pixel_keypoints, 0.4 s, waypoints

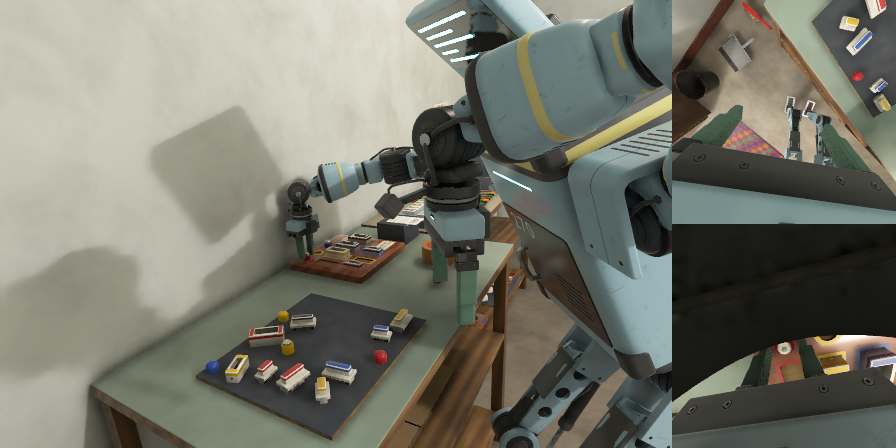R -96 95 1373, 9 95 30, 55 -30 78, 35. L 155 91 571, 8 95 30, -2 -30 95, 110. Base. Camera 539, -9 -95 -30

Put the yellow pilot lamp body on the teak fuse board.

R465476485462535483475525489 L613471501 B500500500
